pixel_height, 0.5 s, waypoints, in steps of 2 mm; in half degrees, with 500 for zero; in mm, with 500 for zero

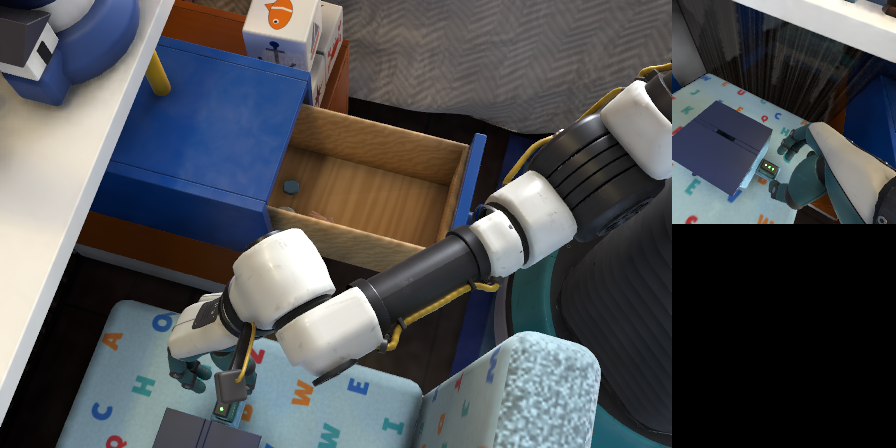R -133 780 100, 11 92 -38, -96 20 19, 38, tips 15 20 124, 24 73 125, 6 73 125, -10 40 66, -21 39 60. Camera 1370, -1 94 35, 100 1 0

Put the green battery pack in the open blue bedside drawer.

R226397261500501500501t500500500i500500500m500500500r500500500l500500500
